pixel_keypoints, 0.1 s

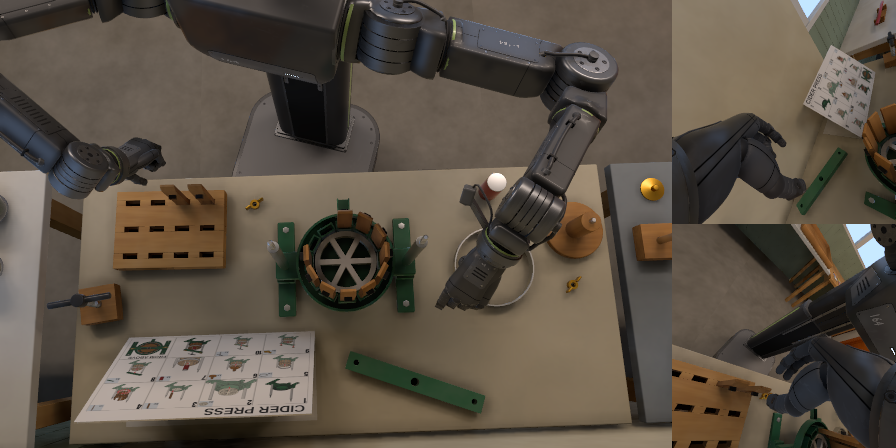R -356 -99 1088, 11 41 91, 38 -86 34, 27, tips 12 20 105, 20 59 105, 5 59 105, -8 33 56, -18 33 50. L 181 102 905, -6 29 95, 56 -78 28, 32, tips 13 -9 104, 13 -70 106, 5 -36 62, -9 -34 56, -18 -32 50. Base. Camera 2048, 0 -21 -98

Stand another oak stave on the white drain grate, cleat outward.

R291390552320450547323415549t500500500i500500500m500500500r500500499l500500500 L635570500622573501604616499t500500500m500500499r500500500l500500500 B500500500
